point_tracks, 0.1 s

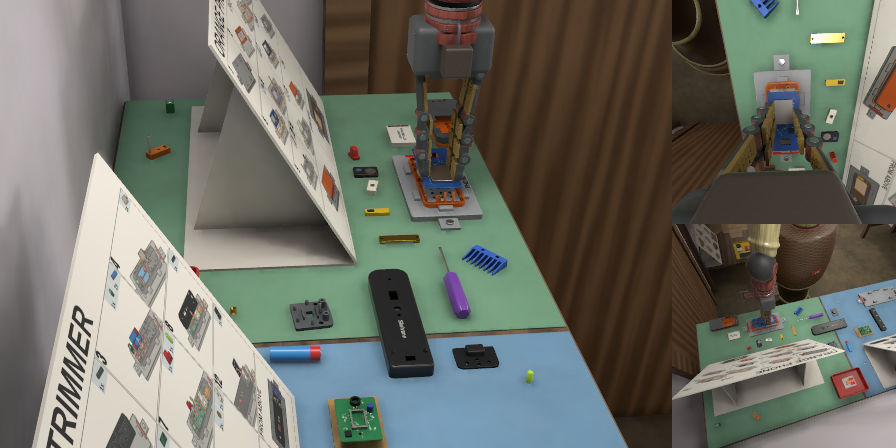R 129 -81 1192, -2 85 53, -99 4 -10, 25. Base. Camera 1418, 2 -85 -53
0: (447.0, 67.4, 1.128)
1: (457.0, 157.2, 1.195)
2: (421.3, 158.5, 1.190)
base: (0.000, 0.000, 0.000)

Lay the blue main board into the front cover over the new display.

0: (447.1, 68.6, 1.129)
1: (453.3, 158.4, 1.195)
2: (425.2, 159.4, 1.192)
